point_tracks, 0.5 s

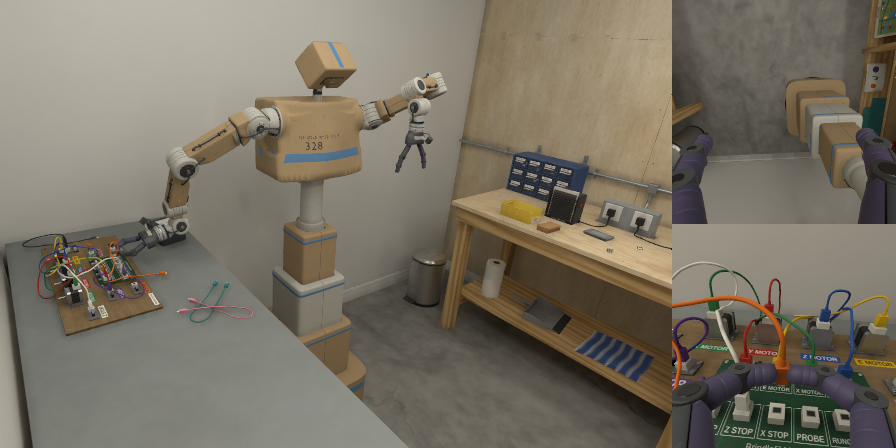R -781 101 1541, -76 41 -50, -64 -36 68, 6, tips 0 -13 130, 0 10 131. L 302 -228 1740, -6 92 38, -80 18 -57, 126, tips 0 75 146, 0 -74 147. Base. Camera 814, 6 -92 -38
0: (148.2, 236.9, 1.601)
1: (116.3, 252.9, 1.532)
2: (114.1, 249.9, 1.550)
3: (0.000, -0.013, 0.130)
4: (0.000, 0.010, 0.131)
10: (414.1, 136.3, 1.694)
11: (397.0, 168.2, 1.699)
12: (422.6, 164.3, 1.782)
13: (0.000, 0.075, 0.146)
14: (0.000, -0.074, 0.147)
base: (0.000, 0.000, 0.000)

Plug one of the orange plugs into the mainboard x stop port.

0: (149.2, 241.3, 1.608)
1: (117.1, 256.8, 1.542)
2: (115.5, 254.5, 1.556)
3: (0.000, 0.002, 0.121)
4: (0.000, -0.015, 0.111)
10: (414.0, 136.3, 1.694)
11: (396.9, 168.1, 1.699)
12: (422.6, 164.2, 1.782)
